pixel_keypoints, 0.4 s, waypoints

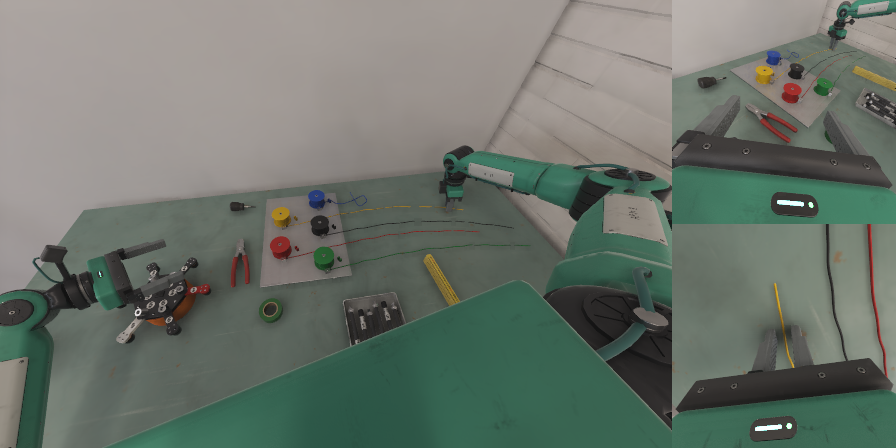R 439 -71 876, 20 66 72, -18 75 -63, 20. L -389 83 520, 69 -32 65, 70 55 -47, 110. Base. Head -20 50. Camera 642, 0 -64 -77

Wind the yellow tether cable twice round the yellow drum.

R616437501610470495612475509 L261590499 B500500500 E501500
